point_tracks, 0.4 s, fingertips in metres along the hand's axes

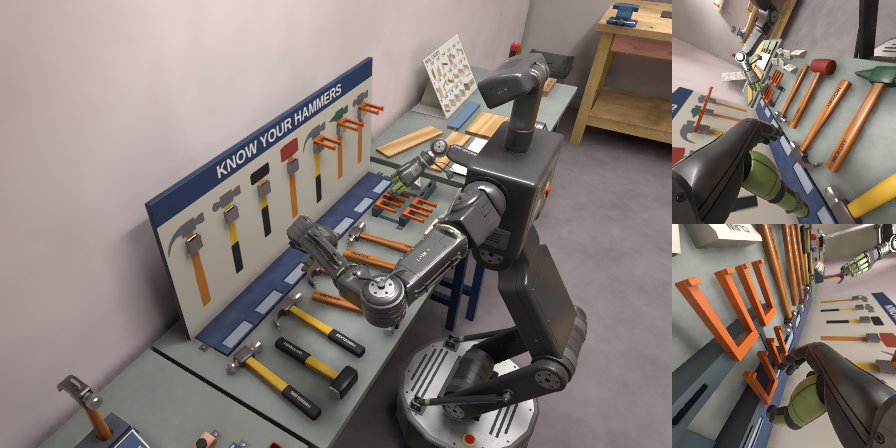R 225 -134 1943, -54 38 75, -53 54 -65, 54, tips 15 12 124, 24 81 126, 7 82 126, -10 40 66, -21 39 59. L -47 94 1460, -24 59 77, -67 47 -57, 96, tips 15 12 123, 21 -106 124, 4 -106 125, -13 -107 122, -28 -104 102. Base. Camera 1186, -2 -78 -62
0: (415.4, 173.2, 1.853)
1: (398.8, 182.7, 1.968)
2: (390.0, 192.4, 1.919)
3 thumb: (0.015, 0.012, 0.124)
4 index: (0.024, 0.081, 0.126)
5 middle: (0.007, 0.082, 0.126)
6 ring: (-0.010, 0.040, 0.066)
7 little: (-0.021, 0.039, 0.059)
10: (328.1, 231.8, 1.367)
11: (304.0, 266.8, 1.426)
12: (332.1, 246.0, 1.493)
13 thumb: (0.015, 0.012, 0.123)
14 index: (0.021, -0.106, 0.124)
15 middle: (0.004, -0.106, 0.125)
16 ring: (-0.013, -0.107, 0.122)
17 little: (-0.028, -0.104, 0.102)
base: (0.000, 0.000, 0.000)

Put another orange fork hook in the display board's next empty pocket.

0: (415.0, 178.4, 1.865)
1: (398.5, 187.5, 1.979)
2: (389.7, 197.3, 1.931)
5 middle: (0.006, 0.082, 0.126)
10: (328.2, 231.8, 1.367)
11: (304.0, 266.8, 1.426)
12: (332.1, 246.0, 1.493)
